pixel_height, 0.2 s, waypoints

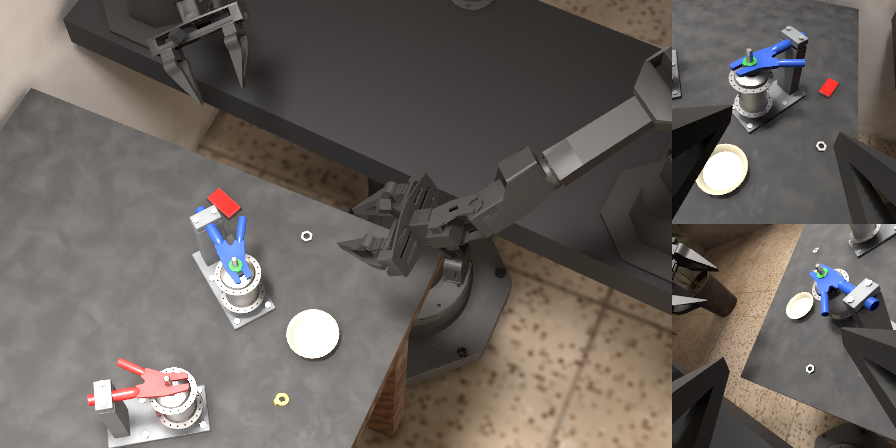R -208 1322 934, 34 51 -79, -91 38 -15, 66. L -17 1367 726, -81 55 21, 34 13 93, 60. Camera 1591, -3 88 47, 100 3 0

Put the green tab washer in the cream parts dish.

R220087269500500500500 L325231215503501492497
